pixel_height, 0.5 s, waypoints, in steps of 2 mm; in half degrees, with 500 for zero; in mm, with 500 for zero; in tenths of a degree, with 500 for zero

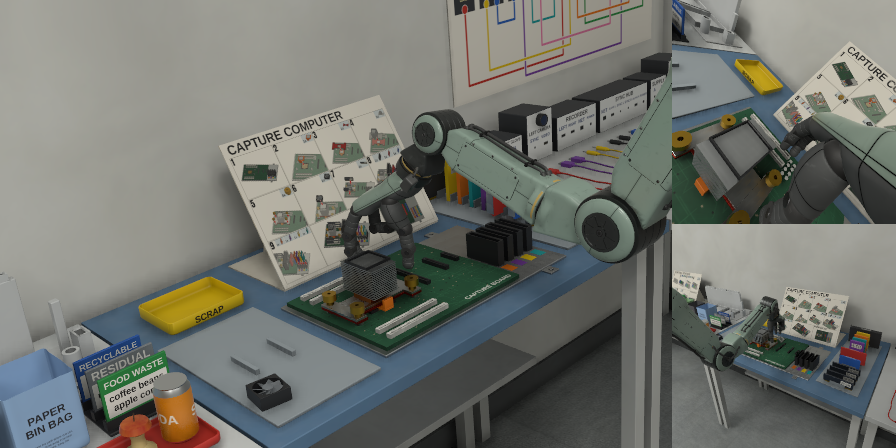R 12 622 1439, 0 100 -1, -85 1 53, 87, tips 19 5 149, 31 110 150, 8 111 150, -14 48 80. Base. Camera 1493, -4 36 93, 99 11 0

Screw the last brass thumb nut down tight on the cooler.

R381257434500490500462t500519500i500480500m501478500r500500500 B500500500
